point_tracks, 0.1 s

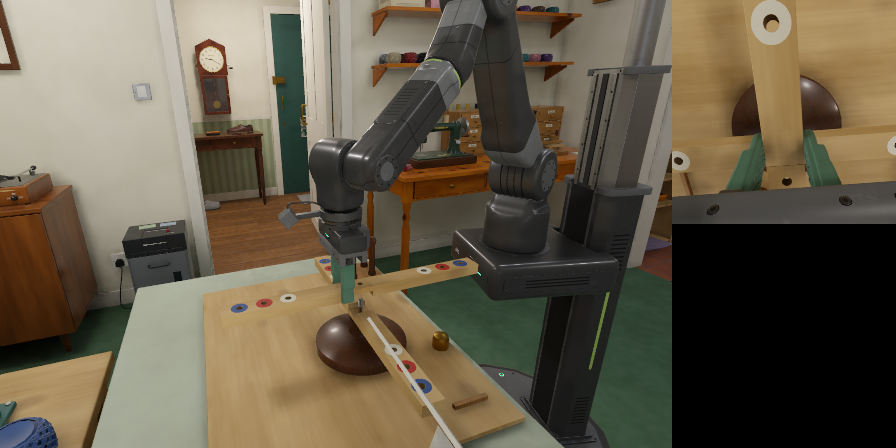R 12 115 669, 3 94 34, -33 -31 89, 33. Base. Camera 470, -3 -94 -33
0: (340.1, 224.5, 0.628)
1: (347.5, 296.2, 0.645)
2: (336.8, 282.1, 0.693)
base: (0.000, 0.000, 0.000)

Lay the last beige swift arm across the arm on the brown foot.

0: (340.1, 223.9, 0.628)
1: (344.1, 291.0, 0.660)
2: (340.1, 285.7, 0.678)
